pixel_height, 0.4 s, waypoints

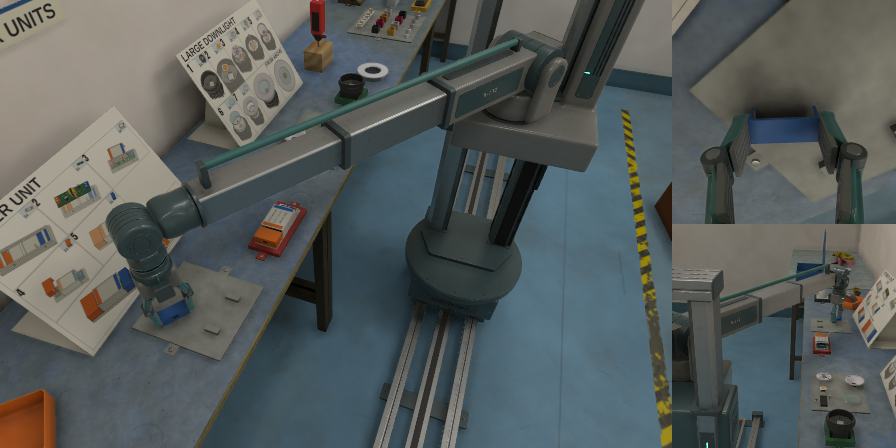R -321 747 483, 0 100 0, 82 0 57, 54. Base. Camera 780, 0 72 69, 100 0 0

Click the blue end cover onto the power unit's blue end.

R182283073500472500485 B500500500
